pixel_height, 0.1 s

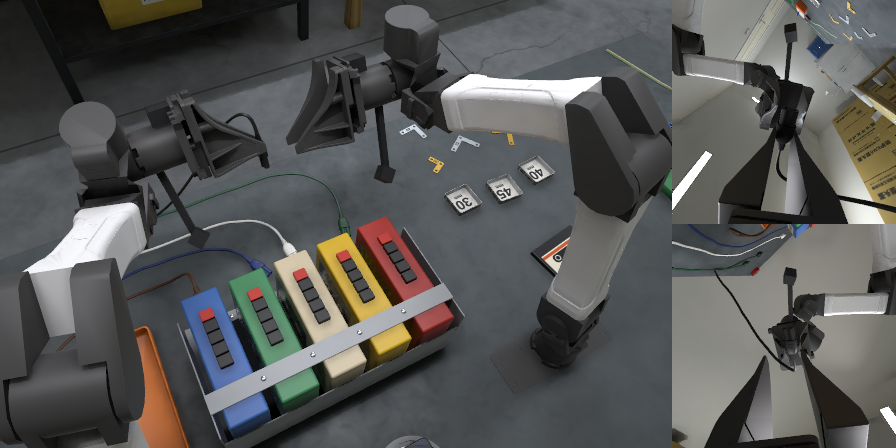R -26 544 488, -90 3 -43, 37 -46 -81, 36. L -82 528 463, 90 -6 44, -36 47 80, 17. Camera 767, 4 84 55, 100 -5 0

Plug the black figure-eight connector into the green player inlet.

R302131232497511497500 L254137242494492499490
